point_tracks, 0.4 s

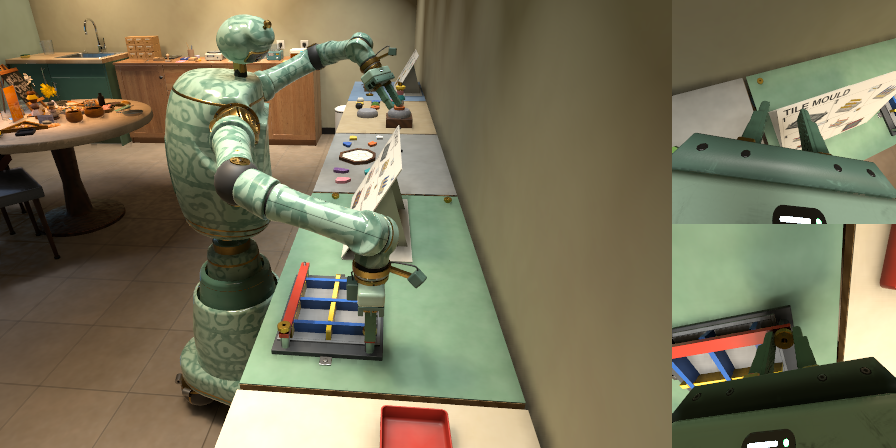R 66 205 895, 2 90 44, -6 44 -89, 25. L 184 -384 1468, 53 85 1, -59 37 -72, 40. Base. Camera 652, -2 -89 -45
0: (370.3, 276.3, 0.842)
1: (369.1, 321.1, 0.915)
2: (369.2, 336.0, 0.875)
10: (373.0, 70.6, 1.467)
11: (387.9, 104.4, 1.447)
12: (397.4, 100.9, 1.490)
base: (0.000, 0.000, 0.000)

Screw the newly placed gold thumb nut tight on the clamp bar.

0: (370.8, 275.9, 0.843)
1: (377.1, 324.3, 0.905)
2: (361.9, 331.9, 0.886)
10: (373.0, 70.6, 1.468)
11: (387.9, 104.4, 1.447)
12: (397.4, 101.0, 1.490)
